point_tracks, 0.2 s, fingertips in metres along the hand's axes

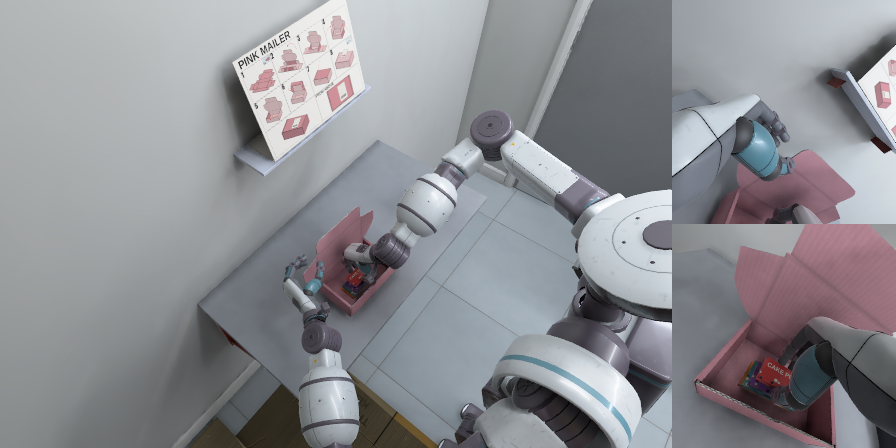R 74 163 1458, 5 60 80, -73 -52 44, 39, tips 21 22 153, 30 82 154, 5 82 154. L -76 120 1286, 32 -66 68, 95 23 -23, 30, tips 21 -33 153, 30 -83 155, 6 -83 155. Base. Camera 2212, -5 -59 -81
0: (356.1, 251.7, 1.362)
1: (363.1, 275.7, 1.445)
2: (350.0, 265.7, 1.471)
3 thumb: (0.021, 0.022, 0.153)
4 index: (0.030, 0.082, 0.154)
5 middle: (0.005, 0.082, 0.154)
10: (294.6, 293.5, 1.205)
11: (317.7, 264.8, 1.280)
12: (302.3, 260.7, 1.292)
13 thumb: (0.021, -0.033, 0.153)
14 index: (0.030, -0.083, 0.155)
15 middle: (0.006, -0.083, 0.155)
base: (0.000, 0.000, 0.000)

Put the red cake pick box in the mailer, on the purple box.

0: (356.2, 255.0, 1.379)
1: (361.3, 277.3, 1.466)
2: (351.7, 269.8, 1.485)
3 thumb: (0.022, 0.036, 0.151)
4 index: (0.030, 0.074, 0.152)
5 middle: (0.006, 0.076, 0.153)
10: (294.6, 293.4, 1.205)
11: (317.6, 264.7, 1.280)
12: (302.3, 260.6, 1.291)
15 middle: (0.006, -0.082, 0.155)
